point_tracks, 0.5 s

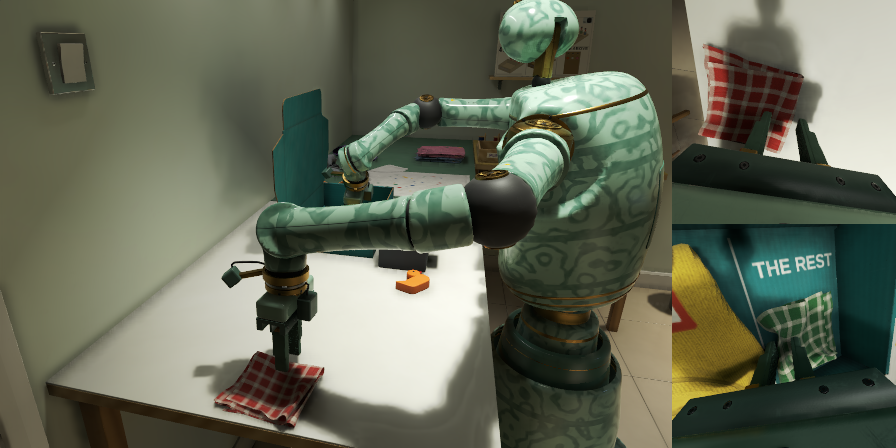R 60 -26 1308, 6 67 74, 22 -73 65, 20. L -76 209 724, -1 95 32, 33 -30 89, 36. Base. Camera 1266, 0 -93 -37
0: (354.9, 183.1, 1.219)
1: (354.6, 218.9, 1.294)
2: (357.2, 208.9, 1.321)
10: (285.4, 286.1, 0.685)
11: (294.6, 344.4, 0.749)
12: (279.8, 364.0, 0.699)
base: (0.000, 0.000, 0.000)

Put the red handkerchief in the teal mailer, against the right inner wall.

0: (356.8, 168.1, 1.226)
1: (355.1, 208.0, 1.286)
2: (357.9, 199.8, 1.316)
